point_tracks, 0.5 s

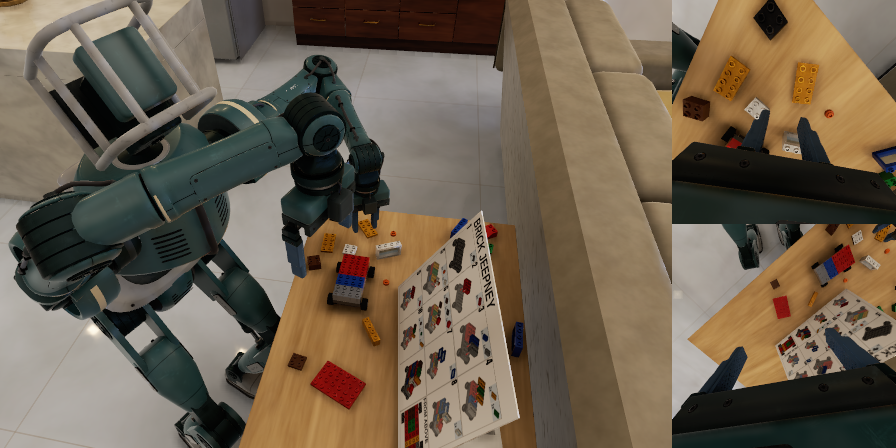R -20 29 722, 3 71 70, 56 -60 58, 110. L 73 3 1224, 3 72 69, 96 -21 18, 40. Base. Camera 929, -3 -71 -70
0: (317.5, 180.6, 0.638)
1: (295.9, 270.1, 0.685)
2: (345.6, 216.7, 0.759)
10: (364.1, 187.9, 1.141)
11: (374.6, 221.5, 1.229)
12: (352.4, 226.5, 1.219)
base: (0.000, 0.000, 0.000)

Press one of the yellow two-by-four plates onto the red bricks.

0: (317.5, 180.6, 0.638)
1: (296.0, 270.2, 0.685)
2: (345.7, 216.8, 0.759)
10: (367.5, 185.5, 1.197)
11: (376.8, 216.7, 1.289)
12: (356.7, 223.2, 1.274)
